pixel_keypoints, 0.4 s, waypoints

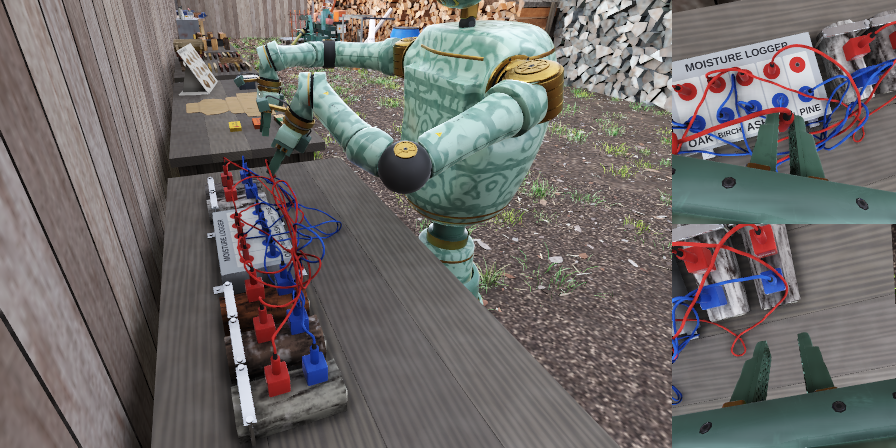R -220 -289 1194, -18 87 46, -32 -50 81, 28. L -151 -135 932, -49 71 51, 15 -51 85, 12. Base. Camera 578, 0 -86 -51

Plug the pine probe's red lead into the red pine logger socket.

R432300500429363500427356500 L433380559407426540404431551 B500500500
